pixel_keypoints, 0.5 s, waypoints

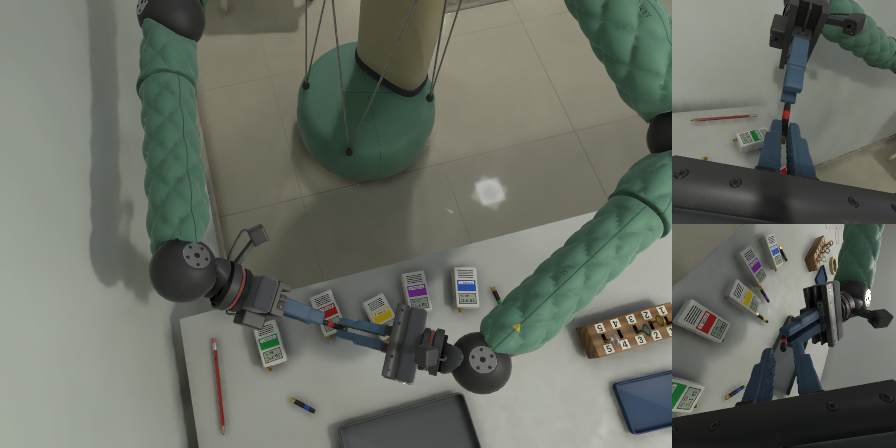R -40 143 720, 79 39 47, 55 -14 -82, 22. L 16 168 741, -95 -18 27, 26 -91 33, 8. Camera 923, 0 -32 -95

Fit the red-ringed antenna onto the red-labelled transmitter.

R423609520 L583683500511645498508665502
